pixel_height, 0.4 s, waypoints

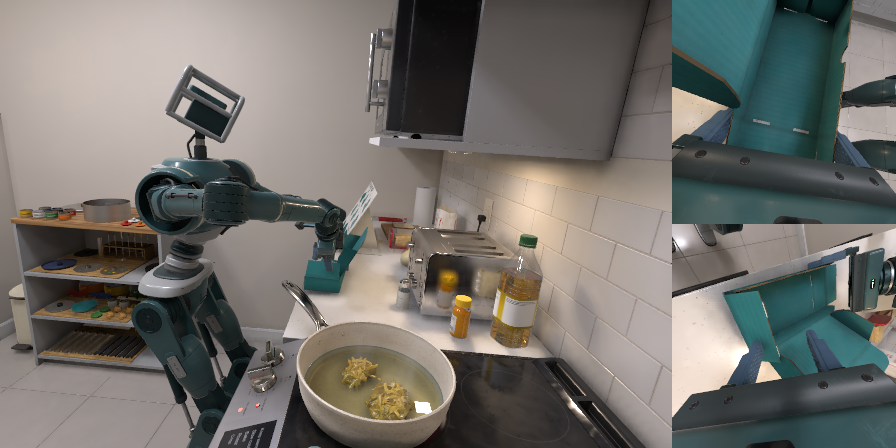R 7 362 1017, 12 81 57, 10 -58 81, 61. L 8 452 1192, -5 79 -62, -100 1 9, 110. Base. Camera 470, 1 24 97, 100 -6 0

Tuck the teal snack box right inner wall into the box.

R331262087501500500476 L330265017500500500496 B500500500
